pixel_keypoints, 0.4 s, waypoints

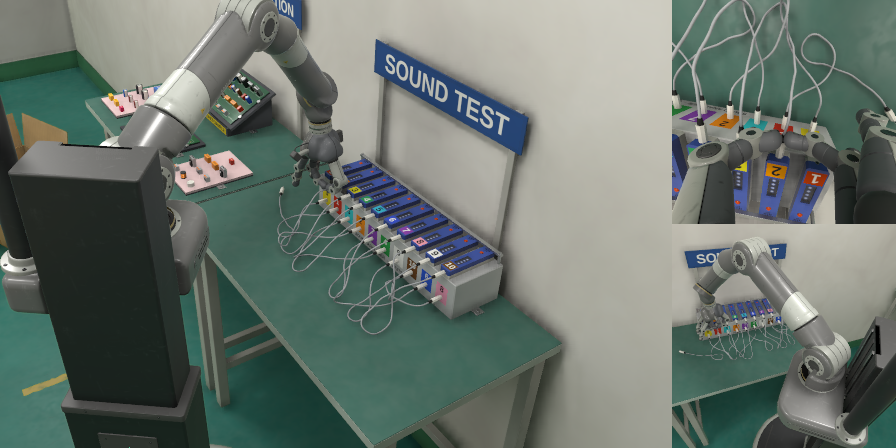R -24 -93 1896, 8 84 54, -64 -37 68, 1, tips 0 -15 159, 30 101 174, 0 10 160, -30 100 174. Base. Camera 1912, 1 -82 -57

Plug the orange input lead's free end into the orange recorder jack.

R486386499492447500489445497t500503498i500500500m500495498r500500500 B500500500
